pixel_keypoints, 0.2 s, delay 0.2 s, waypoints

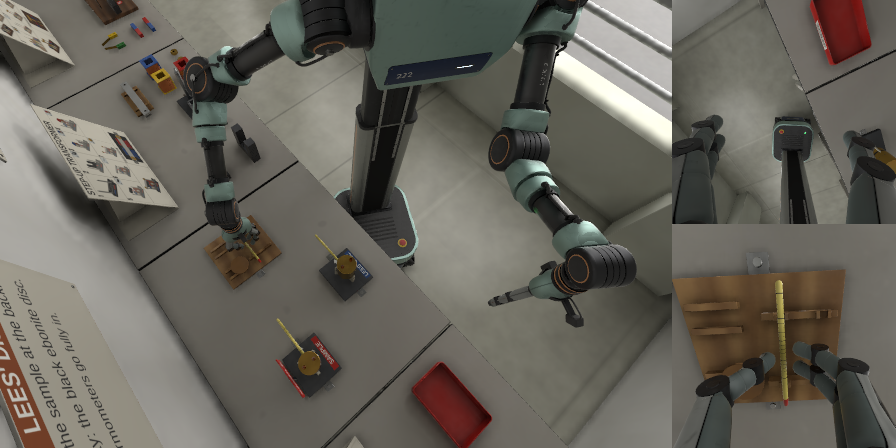R -291 60 1109, 1 39 92, 77 -59 24, 19, tips 0 -18 145, 12 18 147, -12 17 147. L 428 162 774, 0 39 92, -98 17 -7, 126, tips 0 75 145, 12 -74 147, -12 -74 147. Base. Camera 1084, 0 -39 -92

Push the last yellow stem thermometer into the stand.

R400507509406534508415523508t500500501i500500500m500500499 L719587500657614500718596500 B501500500
